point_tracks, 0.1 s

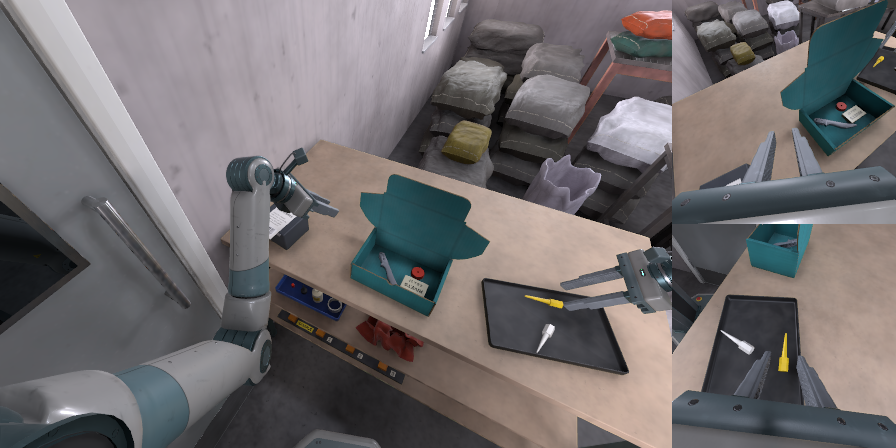R 586 179 738, -52 41 75, 34 -70 62, 48. L -19 -43 773, 56 19 81, 57 62 -54, 30. Base. Camera 739, 0 -66 -75
0: (629.1, 281.8, 0.648)
1: (570.7, 306.4, 0.717)
2: (566.6, 283.2, 0.759)
10: (297.5, 194.3, 0.676)
11: (333.2, 212.4, 0.759)
12: (322.6, 201.2, 0.786)
base: (0.000, 0.000, 0.000)

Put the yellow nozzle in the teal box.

0: (632.1, 281.0, 0.650)
1: (574.9, 307.1, 0.717)
2: (569.3, 283.5, 0.760)
10: (297.4, 194.3, 0.676)
11: (333.2, 212.4, 0.759)
12: (322.5, 201.2, 0.786)
